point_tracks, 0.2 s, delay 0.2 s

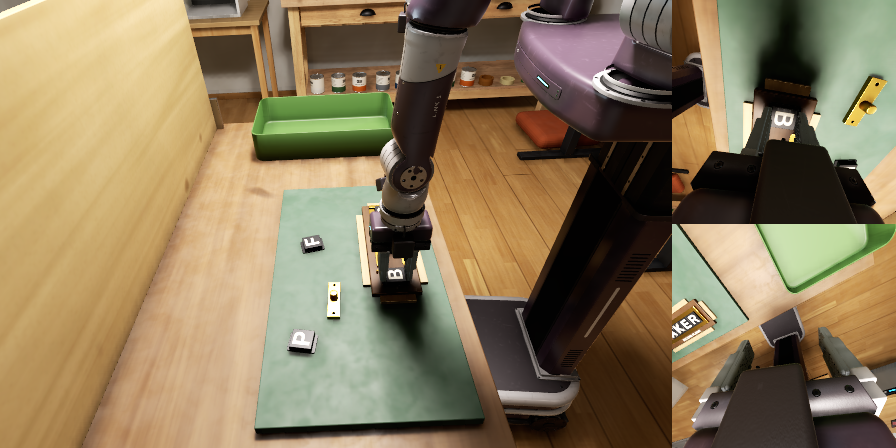R 184 -361 904, 3 75 66, 28 -64 71, 94. L 107 84 700, 3 76 65, -100 4 0, 35. Base. Camera 1431, -4 -75 -66
0: (420.4, 9.7, 0.824)
1: (411.0, 76.5, 0.863)
2: (417.5, 58.8, 0.945)
10: (399.7, 218.9, 0.622)
11: (379.2, 270.7, 0.700)
12: (409.8, 269.5, 0.700)
base: (0.000, 0.000, 0.000)

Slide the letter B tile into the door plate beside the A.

0: (420.4, 9.8, 0.825)
1: (411.1, 76.5, 0.864)
2: (417.5, 58.8, 0.945)
10: (396.3, 205.2, 0.652)
11: (379.9, 255.7, 0.731)
12: (403.3, 254.8, 0.731)
